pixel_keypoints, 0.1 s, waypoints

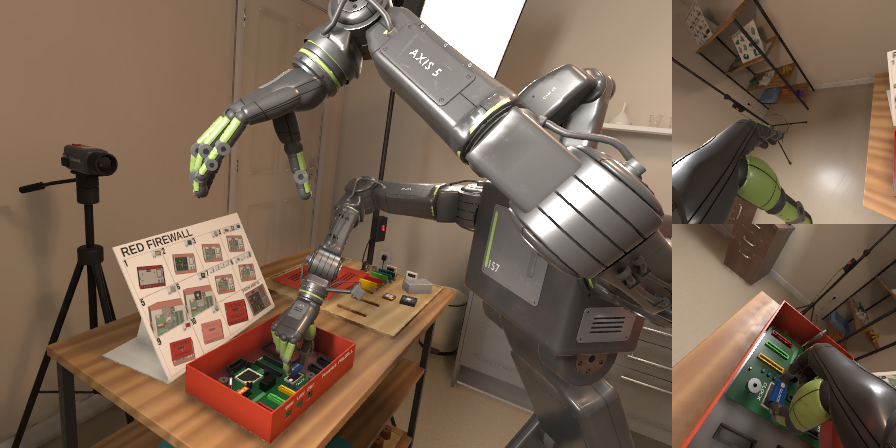R -87 303 883, -10 96 24, -52 16 -84, 15, tips 15 27 124, 16 68 125, 7 45 63, -10 43 56, -22 42 51. L -95 -43 484, -11 96 25, 97 4 26, 96, tips 15 12 123, 21 -106 124, 4 -106 125, -13 -107 122, -28 -104 102. Base. Camera 568, 11 -96 -25

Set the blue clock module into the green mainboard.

R463634501461707494456713507t502520494i503481494m500500501r500500500l501499501 L424285497466449498367440498 B500500500
